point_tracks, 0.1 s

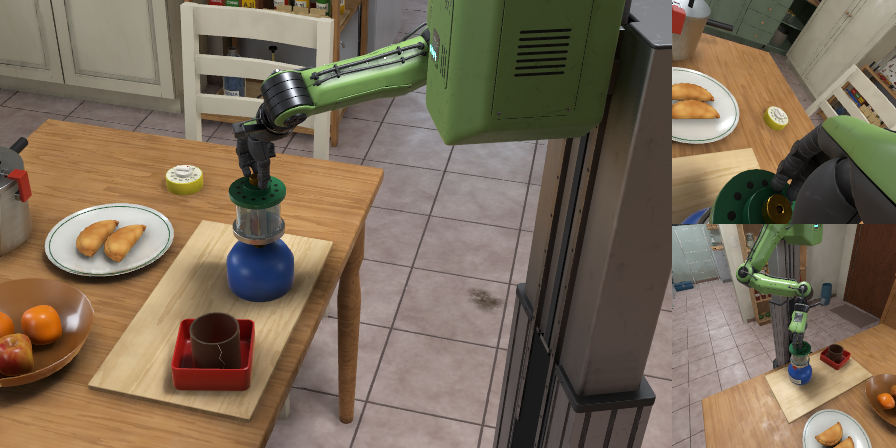R -137 -85 1614, -1 81 58, -45 -52 73, 31, tips 15 23 124, 24 69 126, 6 69 125, -10 39 63. Base. Camera 1086, 1 -83 -56
0: (252.7, 112.8, 1.544)
1: (261.4, 181.3, 1.595)
2: (250.0, 166.9, 1.632)
3: (0.015, 0.023, 0.124)
4: (0.024, 0.069, 0.126)
5: (0.006, 0.069, 0.125)
6: (-0.010, 0.039, 0.063)
base: (0.000, 0.000, 0.000)

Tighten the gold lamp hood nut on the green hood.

0: (253.1, 113.6, 1.542)
1: (261.5, 180.2, 1.598)
2: (250.2, 169.0, 1.627)
3: (0.015, 0.031, 0.124)
4: (0.024, 0.063, 0.126)
5: (0.007, 0.064, 0.125)
6: (-0.010, 0.040, 0.066)
